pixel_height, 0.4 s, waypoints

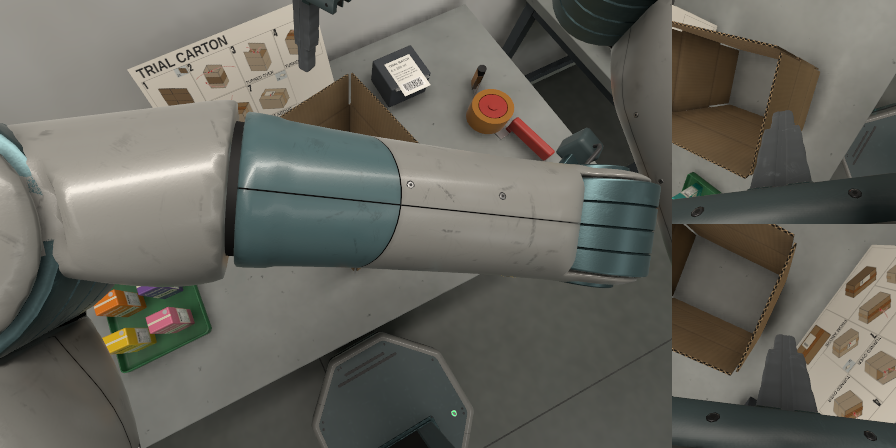R -68 462 440, -10 98 -14, -80 0 60, 0. L 124 462 158, -14 92 35, 83 31 -46, 0. Base. Camera 807, -4 95 30, 100 4 0

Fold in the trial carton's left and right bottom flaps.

R309070324498500501500 L428216324500500500501 B499500500
